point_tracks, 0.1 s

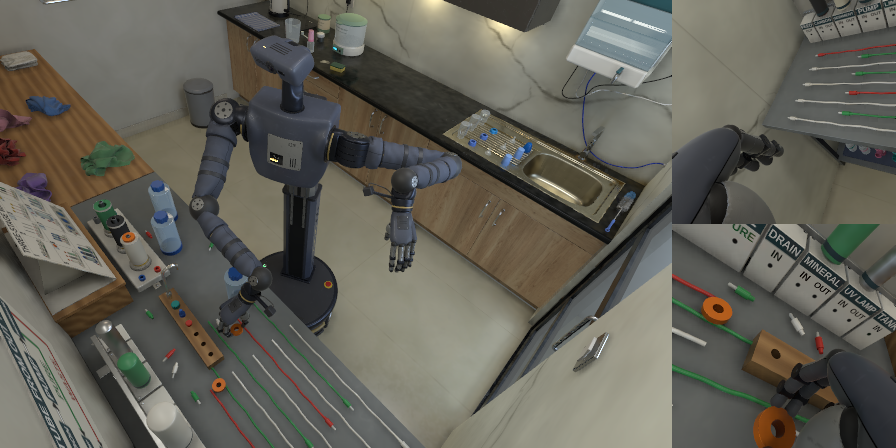R -329 344 1230, -11 67 74, -83 35 -44, 32, tips 15 22 125, 24 69 126, 6 70 125, -10 40 60, -21 39 54. L 163 85 1122, -11 67 74, -7 -75 66, 96, tips 15 12 123, 21 -106 124, 4 -106 125, -13 -107 122, -28 -104 102. Base. Camera 2079, 11 -67 -74
0: (231.4, 309.4, 1.142)
1: (242.4, 323.8, 1.242)
2: (227.4, 331.3, 1.219)
3: (0.015, 0.022, 0.125)
4: (0.024, 0.069, 0.126)
5: (0.006, 0.070, 0.125)
6: (-0.010, 0.040, 0.060)
7: (-0.021, 0.039, 0.054)
10: (398.6, 225.0, 1.034)
11: (386.1, 236.6, 1.161)
12: (392.6, 267.3, 1.084)
13: (0.015, 0.012, 0.123)
14: (0.021, -0.106, 0.124)
15: (0.004, -0.106, 0.125)
16: (-0.013, -0.107, 0.122)
17: (-0.028, -0.104, 0.102)
base: (0.000, 0.000, 0.000)

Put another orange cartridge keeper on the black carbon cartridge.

0: (219.2, 299.9, 1.123)
1: (229.4, 316.5, 1.219)
2: (218.1, 321.5, 1.203)
3: (0.016, 0.034, 0.122)
4: (0.023, 0.064, 0.125)
5: (0.006, 0.063, 0.123)
6: (-0.010, 0.041, 0.058)
7: (-0.021, 0.039, 0.053)
10: (398.4, 224.9, 1.034)
11: (385.9, 236.5, 1.161)
12: (392.4, 267.2, 1.084)
base: (0.000, 0.000, -0.001)
